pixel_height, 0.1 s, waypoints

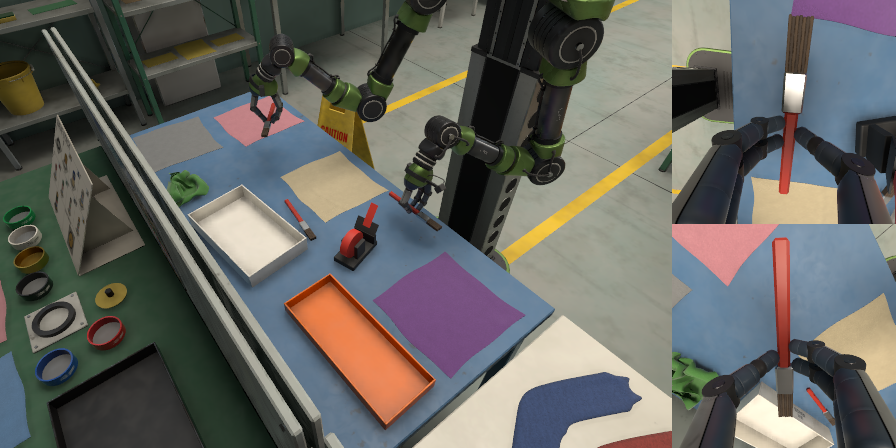R -251 763 1238, -1 100 0, 100 1 1, 11, tips 0 -14 145, 12 14 146, -12 15 145. L 202 857 893, 0 100 1, -79 0 -61, 9, tips 0 20 145, 12 -7 146, -12 -7 146. Base. Camera 944, -2 72 69, 100 3 0

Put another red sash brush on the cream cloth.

R267117182500500499489t500514494i500489496m500488495 L414205091500500500491t500486495i500511495m500511495 B500500500
